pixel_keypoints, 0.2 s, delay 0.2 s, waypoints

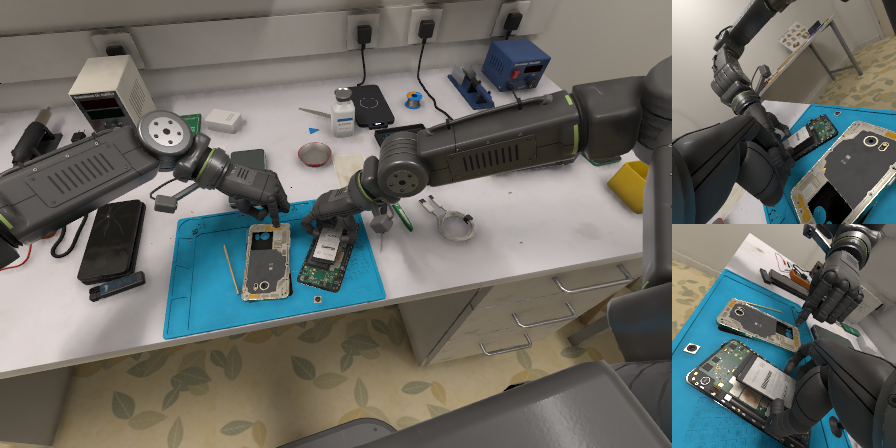R -11 27 581, -4 70 71, -95 -24 19, 22, tips 13 16 91, 15 63 92, 6 38 53, -9 37 47, -19 35 43. L -102 -3 547, 27 62 74, -95 8 29, 0, tips 17 -37 67, 15 -40 105, 5 -36 62, -8 -34 55, -18 -32 50. Base. Head -17 52. Camera 494, 0 -61 -79

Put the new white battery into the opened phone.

R494443498499525501485519496t502514495i501485493m500500501r501499501l500500500 L404417500t500500500i500501499m500500500r500500500l499500502 B500500500 E499500
